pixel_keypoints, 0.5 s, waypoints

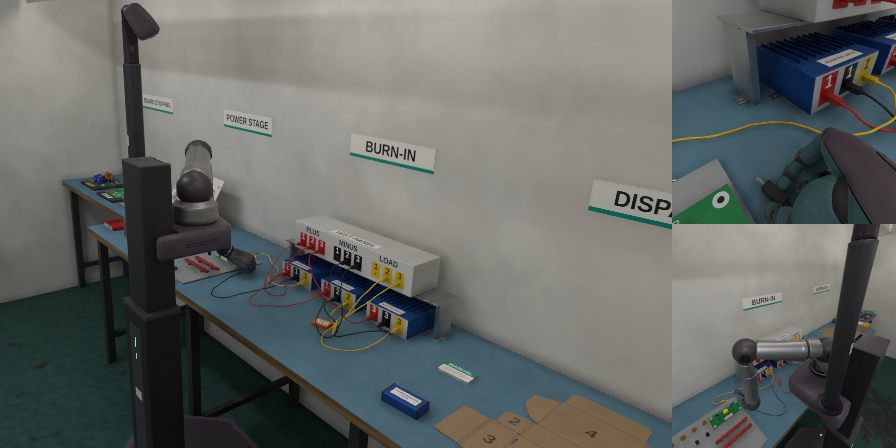R -374 190 2278, 8 62 78, 97 12 -20, 5, tips 16 32 125, 15 62 125, 6 43 75, -10 40 66, -21 39 60. Base. Camera 887, 5 -95 -29

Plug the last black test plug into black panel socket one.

R407536498412561498414561499t501513496i502488496m500500497r500500497l500500497 B500500500
